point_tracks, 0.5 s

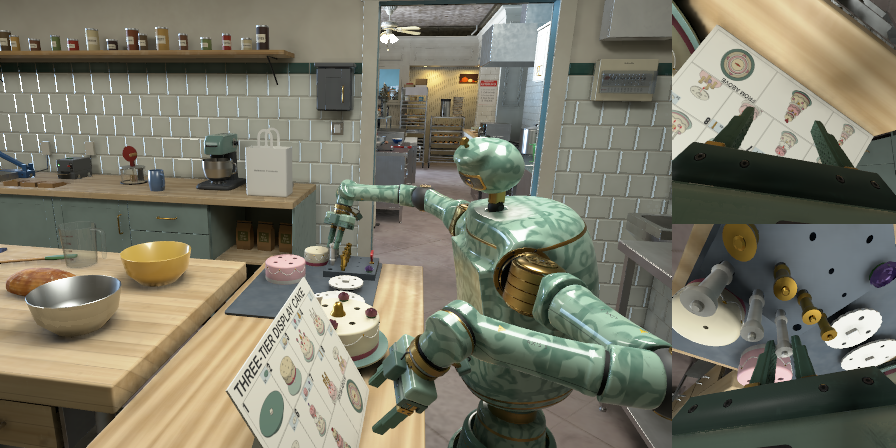R -11 80 1762, -26 96 -5, 76 18 -62, 22. L 73 307 808, -52 71 49, 1 57 -82, 80. Base. Camera 637, 1 -97 -26
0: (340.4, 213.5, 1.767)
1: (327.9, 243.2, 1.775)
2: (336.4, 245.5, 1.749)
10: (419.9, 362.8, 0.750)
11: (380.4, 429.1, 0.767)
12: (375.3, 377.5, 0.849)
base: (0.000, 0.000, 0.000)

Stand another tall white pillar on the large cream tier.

0: (340.5, 208.5, 1.762)
1: (330.1, 238.9, 1.763)
2: (334.1, 240.0, 1.750)
